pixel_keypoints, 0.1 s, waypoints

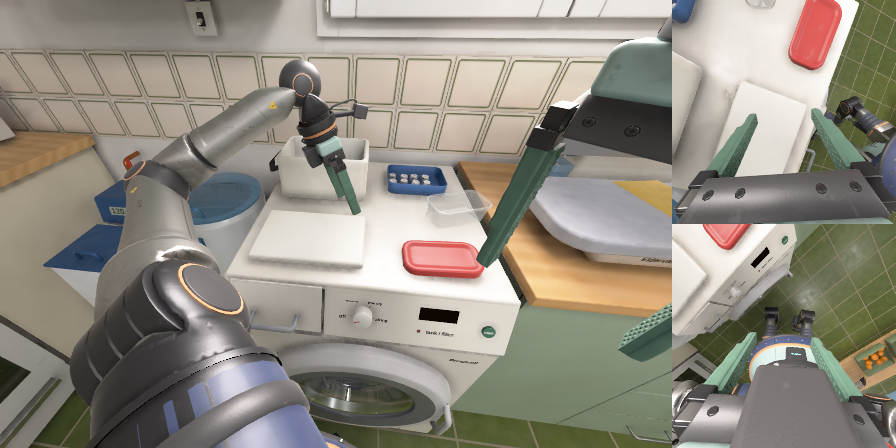R 154 44 175, 0 77 64, 62 50 -60, 80. L 23 -52 529, 35 75 55, 31 46 -83, 80. Camera 440, 0 -77 -64

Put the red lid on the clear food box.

R877316496648533498818679498 L501398522536483523508464513
